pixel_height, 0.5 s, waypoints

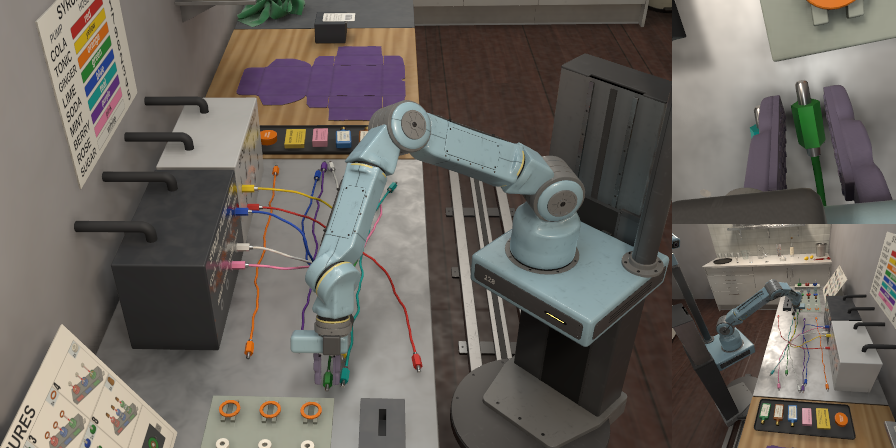R -42 1099 1041, -3 91 -42, -100 0 6, 22. Base. Camera 1128, -2 58 81, 100 3 0

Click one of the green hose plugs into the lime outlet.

R333375015499500499500 B500500500
